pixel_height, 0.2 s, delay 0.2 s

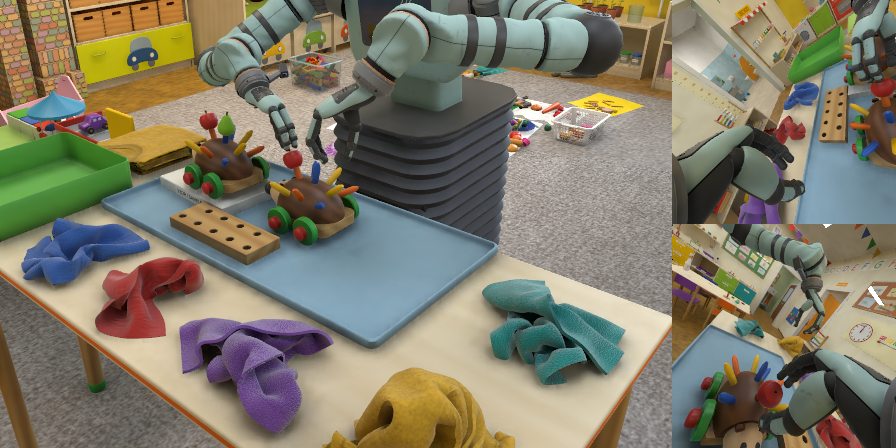R -97 458 1165, 31 92 -22, 29 -32 -90, 44, tips 12 11 105, 20 68 105, 5 68 105. L -5 392 953, -1 100 0, 99 1 16, 23, tips 13 -21 105, 20 -57 106, 6 -57 106. Base. Camera 609, 0 47 88, 100 1 0

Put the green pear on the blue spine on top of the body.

R262117170505479513502t500499500i500501500m500501500 L334152217500500500501t500500500i500500500m500501500 B500500500
